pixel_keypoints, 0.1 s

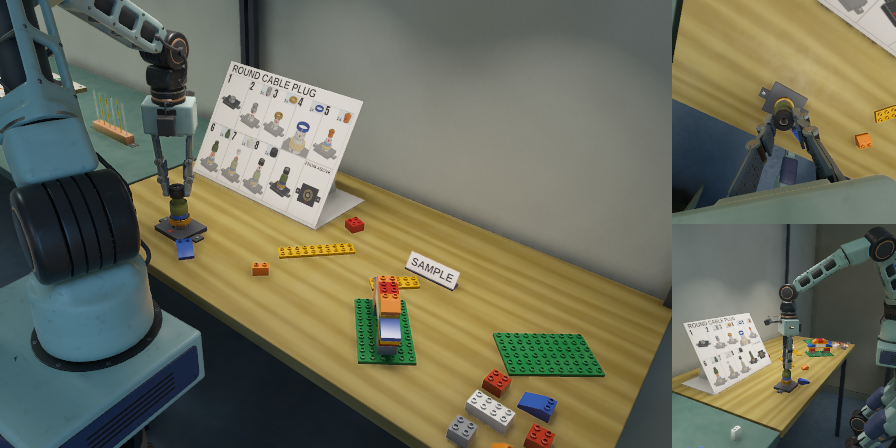R -331 -81 1161, -6 86 51, 99 1 10, 30. Base. Camera 661, 6 -85 -52

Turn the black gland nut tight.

R336361501327442498356441504
